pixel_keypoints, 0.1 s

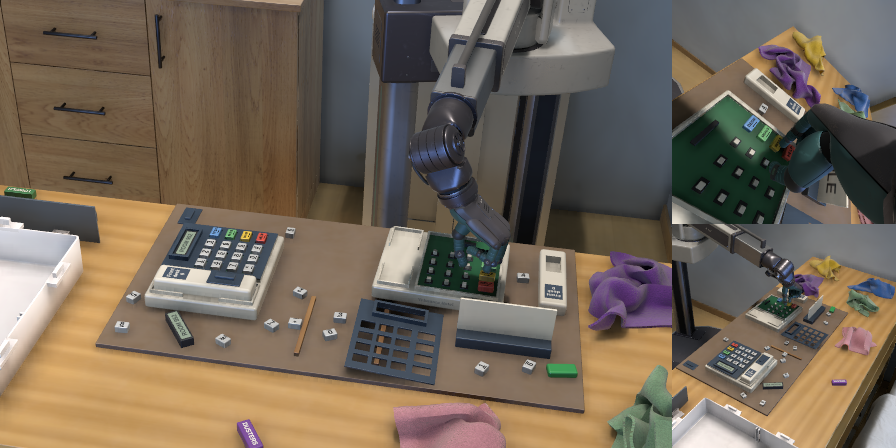R 236 66 1663, -16 81 56, 97 25 -8, 10, tips 15 27 122, 15 67 123, 6 36 87, -8 32 78, -18 32 70. Base. Camera 1025, 3 -84 -54

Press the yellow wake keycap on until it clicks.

R656475502628557502648566502t500500500i500501500m500500499r500500499l500501501
